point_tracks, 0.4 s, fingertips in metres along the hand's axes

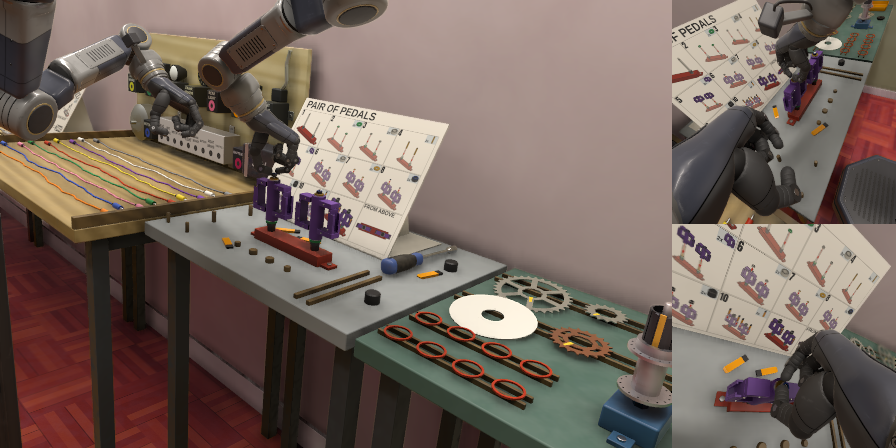R -121 -94 1110, -9 95 30, 91 -4 40, 0, tips 17 34 108, 19 55 108, 6 45 62, -10 42 56, -22 42 51. L -336 -176 1157, -6 98 -18, -99 -7 -9, 14, tips 18 -27 106, 17 -67 108, 6 -44 74, -10 -40 66, -21 -39 60. Base. Camera 390, 9 -95 -30
0: (277.6, 115.0, 1.074)
1: (269.2, 175.8, 1.106)
2: (279.1, 175.7, 1.114)
3 thumb: (0.017, 0.034, 0.108)
4 index: (0.019, 0.055, 0.108)
5 middle: (0.006, 0.045, 0.062)
6 ring: (-0.010, 0.042, 0.056)
7 little: (-0.022, 0.042, 0.051)
10: (179.4, 84.0, 1.178)
11: (165.0, 137.5, 1.156)
12: (181.5, 138.8, 1.158)
13 thumb: (0.018, -0.027, 0.106)
14 index: (0.017, -0.067, 0.108)
15 middle: (0.006, -0.044, 0.074)
16 ring: (-0.010, -0.040, 0.066)
17 little: (-0.021, -0.039, 0.060)
base: (0.000, 0.000, 0.000)

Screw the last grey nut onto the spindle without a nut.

0: (278.5, 115.1, 1.072)
1: (270.6, 175.1, 1.111)
2: (279.8, 176.7, 1.105)
3 thumb: (0.019, 0.042, 0.104)
4 index: (0.020, 0.047, 0.103)
7 little: (-0.021, 0.041, 0.052)
10: (179.5, 84.0, 1.178)
11: (165.1, 137.5, 1.155)
12: (181.7, 138.9, 1.158)
14 index: (0.018, -0.067, 0.108)
